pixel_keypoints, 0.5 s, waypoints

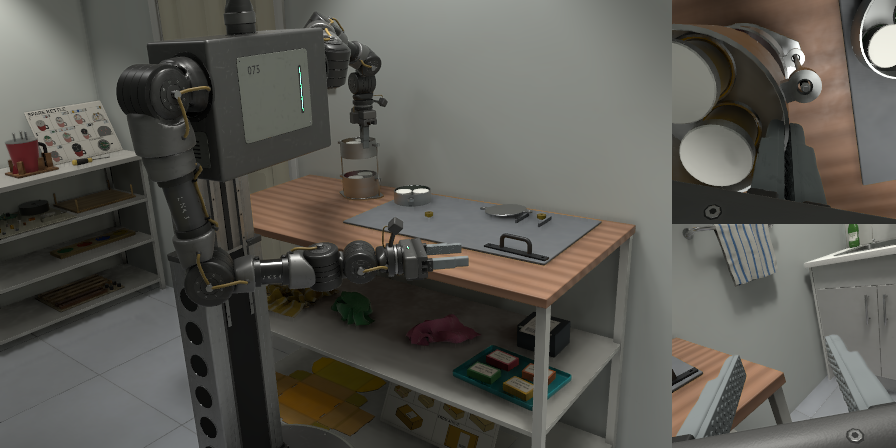R 257 64 1354, 100 -7 -1, 2 32 -95, 64. L 99 -270 2198, 6 95 32, 36 28 -89, 3. Base. Camera 1438, -7 -95 -32

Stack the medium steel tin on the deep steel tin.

R564550500617534500625555500 L527348506529400508528399504 B500500500
